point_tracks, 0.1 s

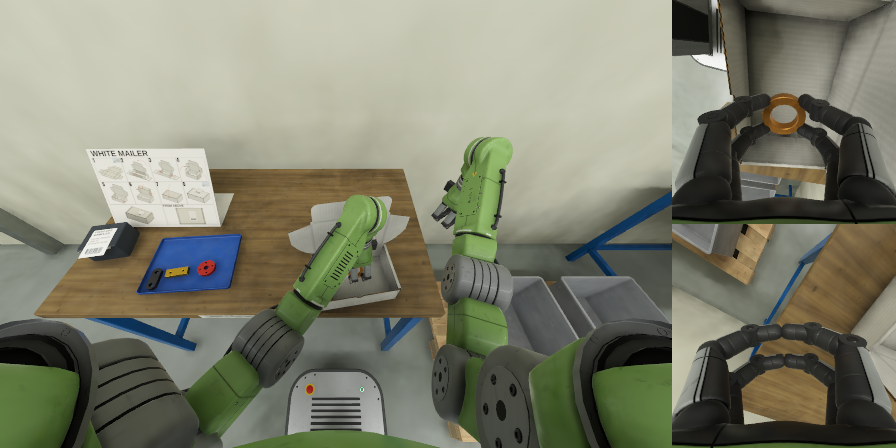R 355 -9 725, 0 61 79, -83 44 -34, 0, tips 18 -8 130, 18 5 130, -18 6 130, -18 -7 130. L 56 136 674, -1 62 79, -23 -77 60, 28, tips 19 22 145, 18 -22 145, -18 -23 145, -18 23 145. Base. Head 0 52. Camera 728, 0 -61 -79
0: (461.1, 193.9, 0.630)
1: (446.6, 219.0, 0.729)
2: (442.5, 221.6, 0.722)
3: (0.018, -0.008, 0.130)
4: (0.018, 0.005, 0.130)
5: (-0.018, 0.006, 0.130)
6: (-0.018, -0.007, 0.130)
10: (357.3, 246.7, 0.580)
11: (351.4, 261.1, 0.688)
12: (355.9, 275.4, 0.659)
13: (0.019, 0.022, 0.145)
14: (0.018, -0.022, 0.145)
15: (-0.018, -0.023, 0.145)
16: (-0.018, 0.023, 0.145)
base: (0.000, 0.000, 0.000)
head: (0.000, 0.907)

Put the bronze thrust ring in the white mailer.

0: (461.1, 194.0, 0.631)
1: (446.6, 219.0, 0.729)
2: (442.5, 221.7, 0.723)
3: (0.018, -0.007, 0.129)
4: (0.018, 0.002, 0.129)
5: (-0.018, 0.004, 0.129)
6: (-0.018, -0.004, 0.128)
10: (379.2, 243.9, 0.584)
11: (371.5, 260.3, 0.690)
12: (374.7, 270.3, 0.669)
13: (0.018, -0.001, 0.135)
14: (0.019, 0.011, 0.130)
15: (-0.017, 0.011, 0.129)
16: (-0.017, -0.011, 0.129)
